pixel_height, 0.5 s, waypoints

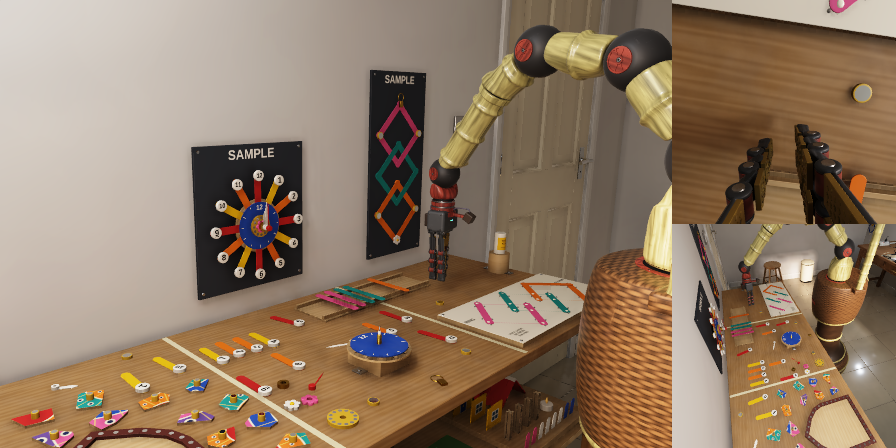R 295 468 1550, 0 100 0, -58 1 -81, 22. Base. Camera 527, 0 21 98, 100 -1 0

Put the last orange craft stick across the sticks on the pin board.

R395274052501520500500 B500500500
